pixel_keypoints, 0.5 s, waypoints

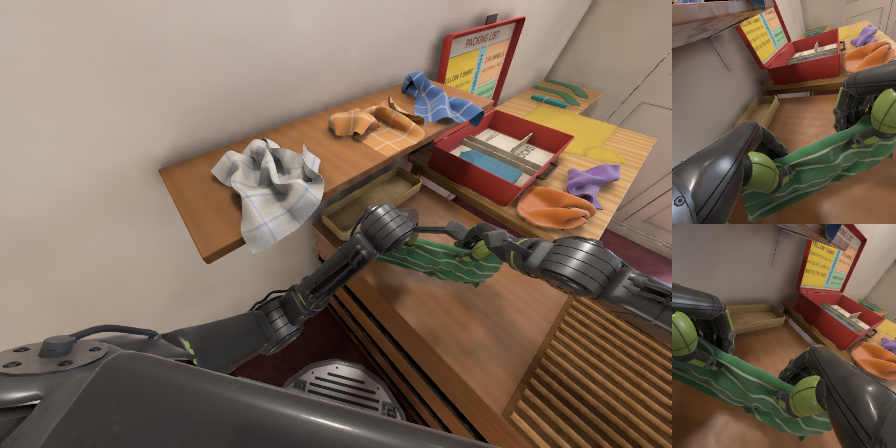R 291 69 529, -28 49 82, 26 -79 56, 0, tips 16 38 124, 21 56 125, 4 50 126, -12 49 122, -26 54 110. L 184 46 548, 33 62 72, -26 79 -56, 0, tips 17 -39 124, 20 -55 124, 5 -50 125, -13 -49 122, -29 -54 110. Base. Head 12 50. Camera 1264, 0 -64 -77

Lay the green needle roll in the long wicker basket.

R665500503620537511619531503t501516494i500493497m501495497r501498499l499498499 L567477492572527503572517501t502476489i500510496m500505497r500500500l502503499 B500500500 E499500
